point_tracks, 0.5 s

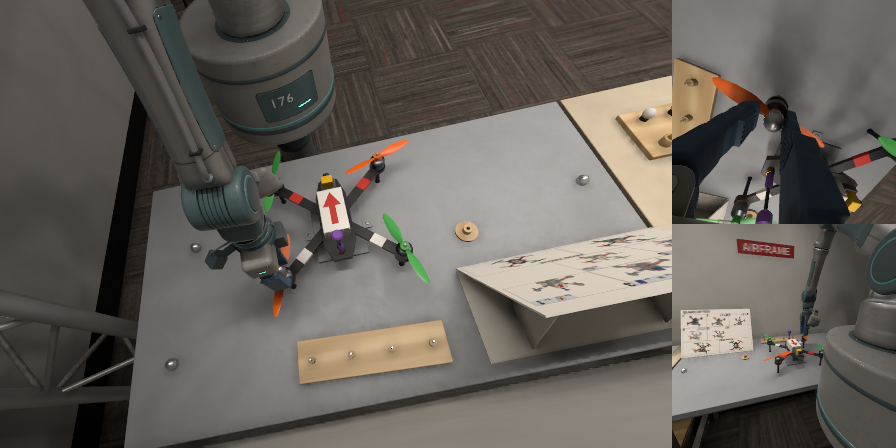R -113 80 617, 12 45 89, -23 -85 46, 31. Base. Camera 684, -12 -45 -89
0: (256.9, 238.8, 0.511)
1: (279.7, 275.5, 0.605)
2: (275.9, 251.7, 0.629)
base: (0.000, 0.000, 0.000)

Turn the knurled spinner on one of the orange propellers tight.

0: (250.0, 243.5, 0.509)
1: (284.5, 270.4, 0.609)
2: (260.6, 264.9, 0.620)
